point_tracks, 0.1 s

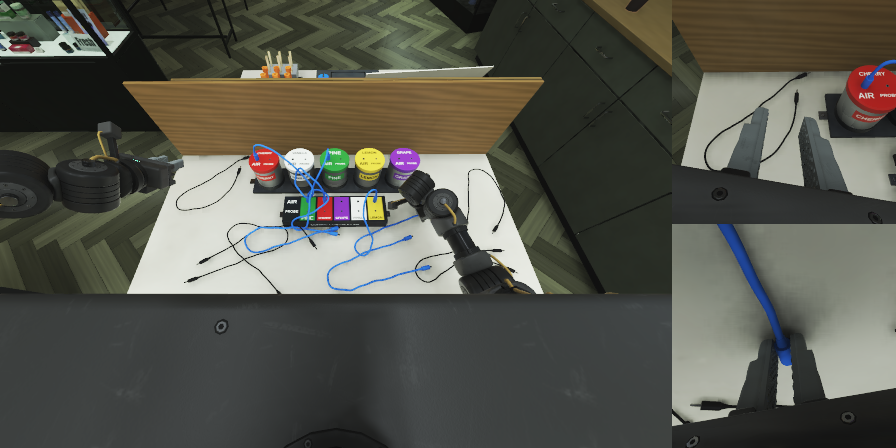R 312 -40 798, 43 29 85, -29 -85 43, 12. L -421 -158 573, 0 -45 89, 97 21 10, 28. Base. Head 0 63. Camera 708, 0 -46 -89
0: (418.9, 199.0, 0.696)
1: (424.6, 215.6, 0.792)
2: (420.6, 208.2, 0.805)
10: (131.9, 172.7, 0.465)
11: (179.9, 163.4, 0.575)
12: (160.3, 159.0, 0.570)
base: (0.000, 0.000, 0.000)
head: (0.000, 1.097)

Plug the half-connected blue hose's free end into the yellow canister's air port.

0: (418.8, 196.9, 0.691)
1: (423.8, 212.5, 0.789)
2: (421.3, 207.8, 0.798)
10: (131.8, 172.7, 0.465)
11: (179.9, 163.4, 0.575)
12: (160.2, 159.0, 0.570)
